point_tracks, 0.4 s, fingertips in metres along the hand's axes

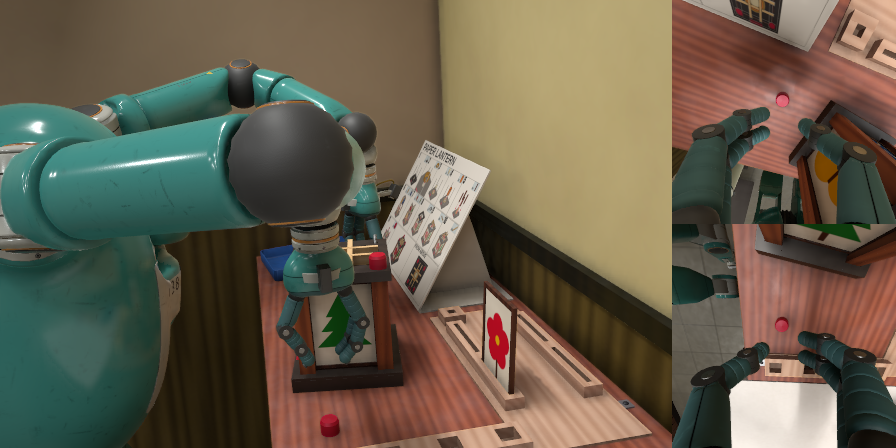R -14 169 832, 8 96 27, 97 -14 21, 30, tips 0 -25 146, 12 23 146, -12 23 146. L 57 65 1169, 9 96 28, 42 21 -88, 30, tips 0 24 146, 12 -23 147, -12 -23 146. Base. Camera 506, -9 -96 -27
0: (317.0, 265.4, 0.799)
1: (306.1, 354.2, 0.827)
2: (343.2, 347.3, 0.837)
3 thumb: (0.000, -0.025, 0.146)
4 index: (0.012, 0.023, 0.146)
5 middle: (-0.012, 0.023, 0.146)
10: (360.4, 195.2, 1.136)
11: (372.0, 261.5, 1.147)
12: (359.4, 254.4, 1.191)
13 thumb: (0.000, 0.024, 0.146)
14 index: (0.012, -0.023, 0.147)
15 middle: (-0.012, -0.023, 0.146)
base: (0.000, 0.000, 0.000)

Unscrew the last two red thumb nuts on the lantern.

0: (330.0, 189.7, 0.809)
1: (318.4, 277.5, 0.845)
2: (355.9, 276.6, 0.838)
10: (350.9, 146.6, 1.101)
11: (359.9, 216.0, 1.110)
12: (353.3, 209.2, 1.159)
13 thumb: (0.000, 0.025, 0.146)
14 index: (0.012, -0.024, 0.147)
15 middle: (-0.012, -0.024, 0.147)
